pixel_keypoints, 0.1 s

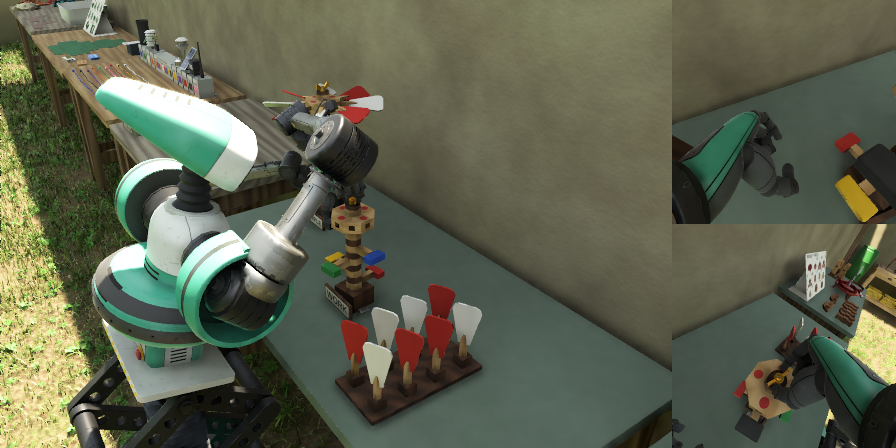R 36 -67 1332, 22 71 66, 74 32 -59, 12, tips 14 28 124, 15 66 126, 7 44 73, -10 41 65, -21 39 59. L 25 7 1556, 25 96 12, -85 28 -46, 25, tips 16 -19 107, 16 -75 108, 6 -44 74, -10 -41 66, -21 -40 59. Base. Camera 1629, -3 -88 -48

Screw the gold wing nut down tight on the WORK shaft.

R503384493507442495521449493t500496500i500504500m500500501r499500501l500500501 L497438500502505501514499499t500500500i500501500m500500500l500500500 B500500500
